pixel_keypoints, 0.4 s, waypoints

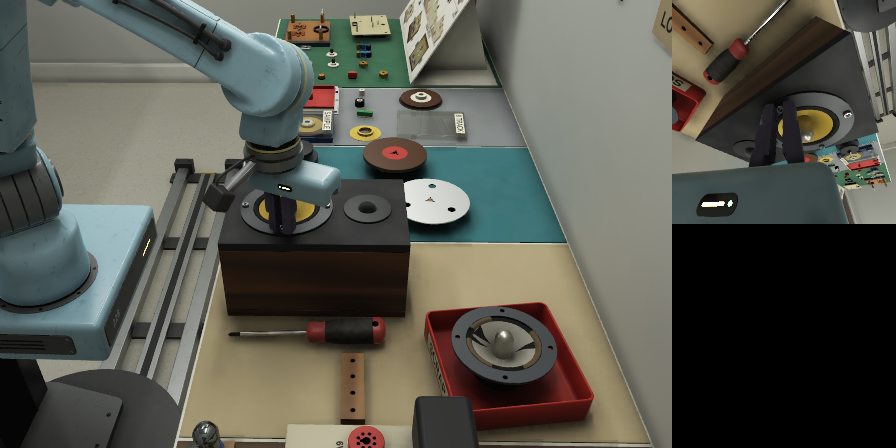R -71 -4 837, 2 80 60, -90 -25 35, 8. Base. Camera 641, -1 -80 -60

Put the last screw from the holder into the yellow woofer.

R439368503448501498443485508 B500500500
